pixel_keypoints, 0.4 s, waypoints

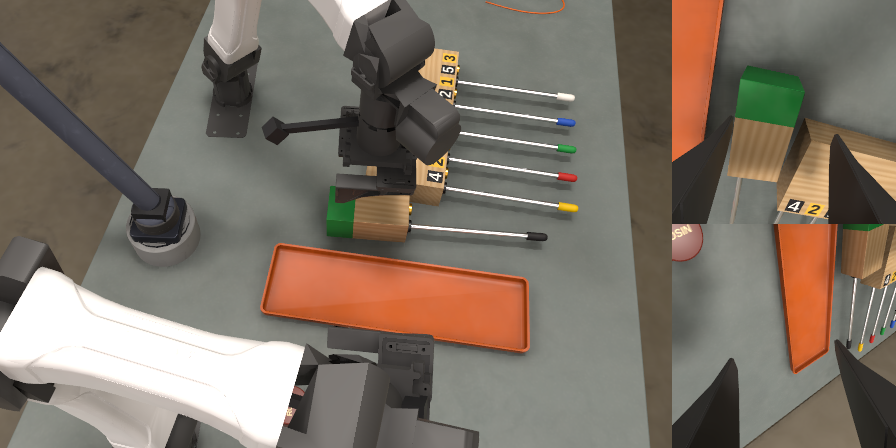R 14 158 628, 26 -5 96, 3 -100 -6, 75. L 8 -70 830, -3 48 88, 6 -88 48, 75. Camera 781, 1 -52 -85

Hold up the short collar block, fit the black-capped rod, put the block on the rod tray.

L508350502507389502504472501
